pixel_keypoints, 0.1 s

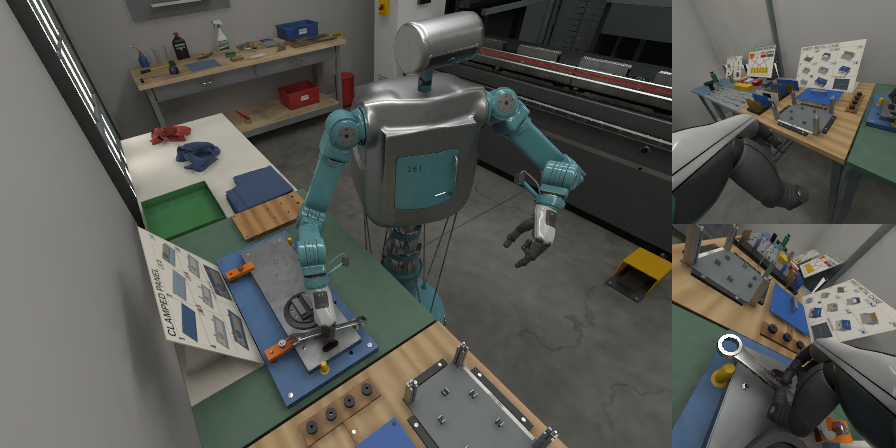R -19 283 894, 6 76 64, 15 63 -76, 5, tips 18 32 106, 19 58 108, 7 45 63. L 459 76 876, -44 68 58, -1 -65 76, 37, tips 15 -11 124, 15 -82 126, 6 -44 74. Base. Camera 828, -7 -76 -65

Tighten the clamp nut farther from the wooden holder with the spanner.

R489621494491655497493663505t500503497i500495498m500500500 L713495500670529503681556497t500500500i501501500m500500500 B500500500
